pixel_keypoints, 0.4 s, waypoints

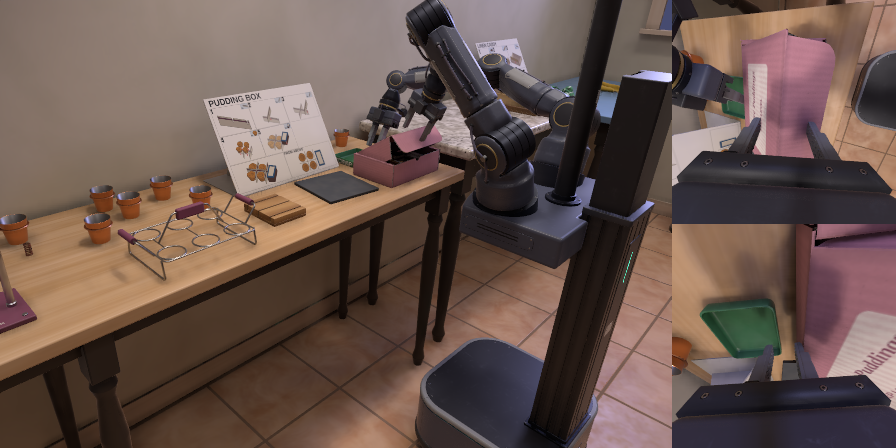R 133 -278 1782, -35 93 10, 71 33 -63, 30. L 253 -299 1642, -30 70 65, 64 65 -41, 66. Base. Camera 598, 3 -90 -44

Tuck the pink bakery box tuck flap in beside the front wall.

R549330500531376502543382499 L586319515581376514564358512 B500499500
